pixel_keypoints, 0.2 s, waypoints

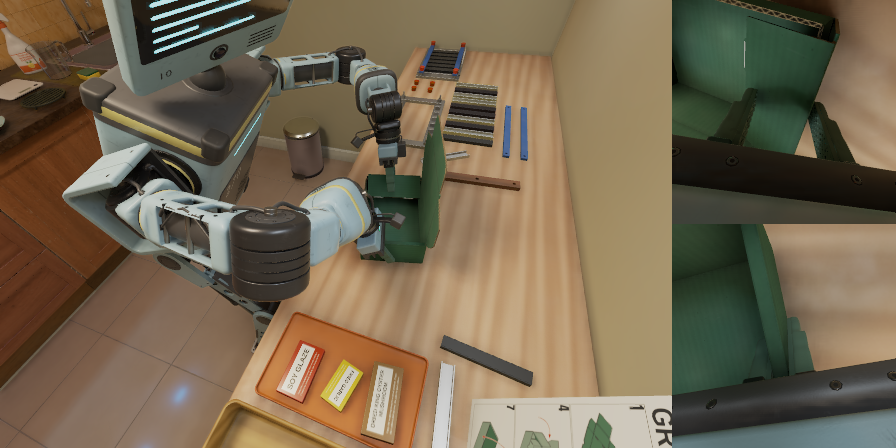R 134 80 794, 53 60 60, -14 75 -64, 9. L 158 -117 900, 16 87 47, 20 -50 84, 53. Base. Camera 677, -7 -66 -75

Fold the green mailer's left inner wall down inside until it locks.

R529510513552546505553556513 L542393498555435501555452529 B499500500
